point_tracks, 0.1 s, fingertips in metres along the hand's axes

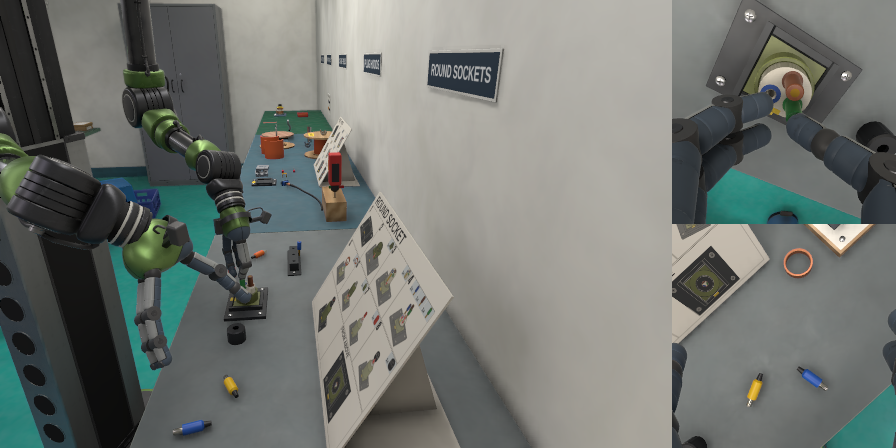R -177 131 566, 51 86 8, -52 38 -77, 126, tips 0 -75 146, 12 74 147, -12 74 147. L -212 107 934, 3 94 35, 52 29 -81, 9, tips 0 10 142, 12 -16 146, -12 -15 146. Base. Camera 531, 0 -93 -37
0: (154.3, 244.6, 0.556)
1: (240.6, 293.1, 0.621)
2: (157.2, 354.3, 0.510)
3 thumb: (0.000, -0.075, 0.146)
4 index: (0.012, 0.074, 0.147)
5 middle: (-0.012, 0.074, 0.147)
10: (233.4, 220.6, 0.892)
11: (241.6, 273.9, 0.922)
12: (237.2, 269.0, 0.946)
13 thumb: (0.000, 0.010, 0.142)
14 index: (0.012, -0.016, 0.146)
15 middle: (-0.012, -0.015, 0.146)
base: (0.000, 0.000, 0.000)

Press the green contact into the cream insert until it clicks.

0: (154.9, 244.4, 0.556)
1: (241.2, 293.0, 0.621)
2: (157.8, 354.3, 0.510)
10: (232.7, 222.8, 0.897)
11: (241.0, 276.3, 0.926)
12: (235.2, 269.0, 0.958)
13 thumb: (0.000, 0.022, 0.148)
